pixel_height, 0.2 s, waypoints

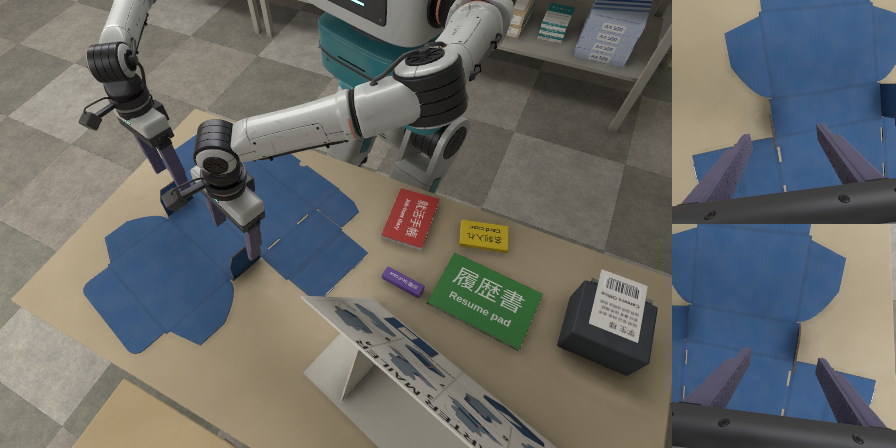R -393 713 610, 6 99 -14, -72 14 68, 90. L -234 713 455, -15 99 5, -71 -14 69, 90. Base. Camera 823, -5 83 55, 100 6 0

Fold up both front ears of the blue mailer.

R177165108497500499501 L252231108500500503500 B500500500
